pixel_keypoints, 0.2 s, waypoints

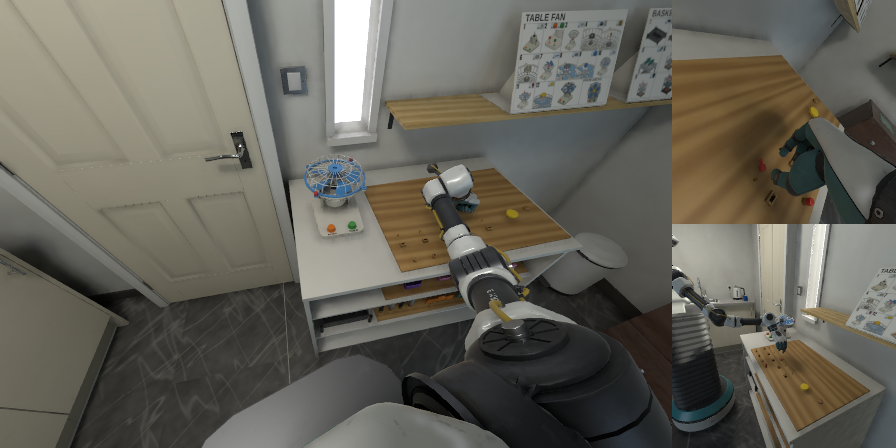R 421 -42 868, -1 67 74, 86 -38 35, 11, tips 15 29 125, 15 65 126, 6 43 74, -10 40 66, -21 39 59. Base. Head -26 47. Camera 705, 0 -67 -74

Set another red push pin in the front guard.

R629445493613483503617481497t500500500i500500500m500500500r500500500l499500500
